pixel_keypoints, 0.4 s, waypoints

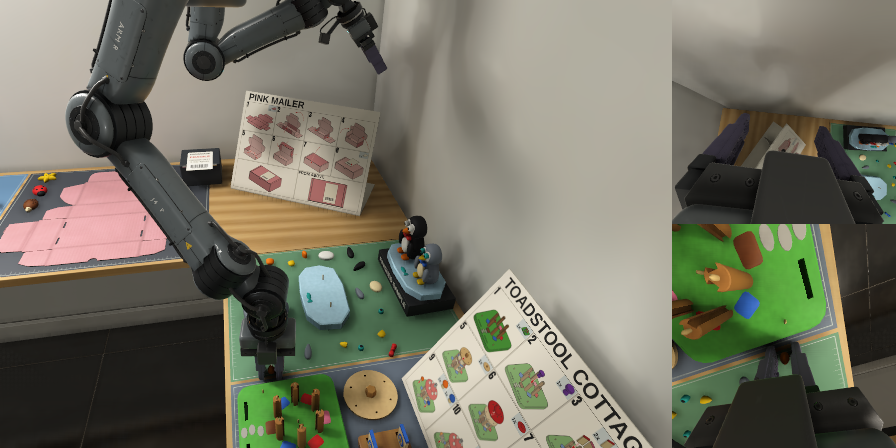R -125 279 833, -5 81 59, -100 -1 -7, 22. L 108 -436 1172, 52 64 57, 15 59 -79, 94. Base. Camera 1514, 5 -81 -59

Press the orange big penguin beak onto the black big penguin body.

R432648508447710508422710507 L517197500
